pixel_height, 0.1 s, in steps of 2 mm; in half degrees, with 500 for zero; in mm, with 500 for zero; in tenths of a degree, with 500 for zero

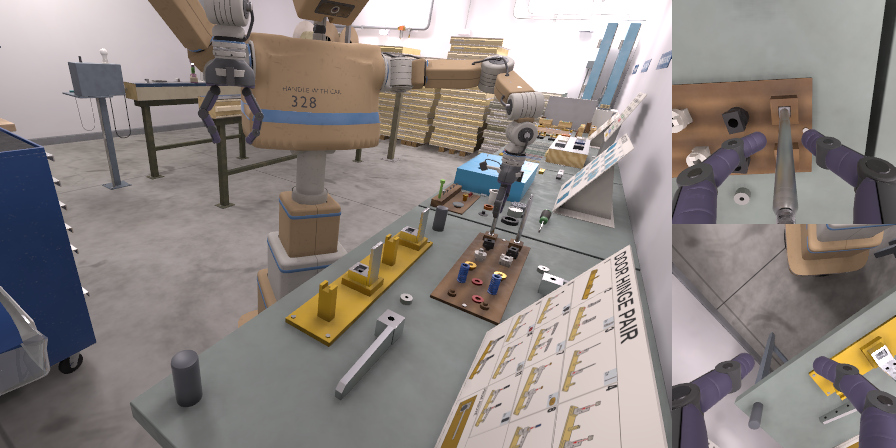R -201 164 747, 0 100 0, 97 0 25, 50, tips 0 -34 146, 0 33 147. L 524 382 1000, 0 100 0, 58 0 82, 29, tips 0 23 146, 0 -23 147. Base. Camera 1311, 3 42 91, 100 -8 0

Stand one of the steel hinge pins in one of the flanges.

R232136573500500500501t500499499i500500500 L497210464500500500495t500495500i500505500 B500500500
